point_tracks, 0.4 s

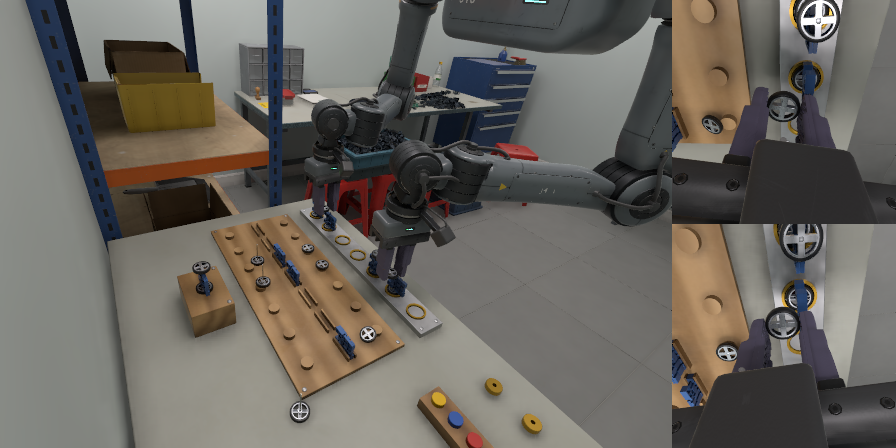R -25 -42 831, -6 86 51, 80 -27 54, 28. L 105 86 653, -9 84 53, 93 -12 36, 28. Base. Camera 481, 9 -84 -53
0: (326.8, 158.2, 0.769)
1: (316.3, 208.2, 0.818)
2: (332.5, 203.3, 0.844)
10: (402.9, 214.1, 0.589)
11: (401.2, 266.4, 0.662)
12: (379.2, 270.7, 0.644)
base: (0.000, 0.000, 0.000)

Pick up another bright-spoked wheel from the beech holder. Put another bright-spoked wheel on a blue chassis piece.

0: (336.6, 158.2, 0.773)
1: (328.5, 205.7, 0.832)
2: (335.2, 203.9, 0.842)
10: (411.8, 211.1, 0.600)
11: (402.9, 263.1, 0.669)
12: (395.0, 266.0, 0.660)
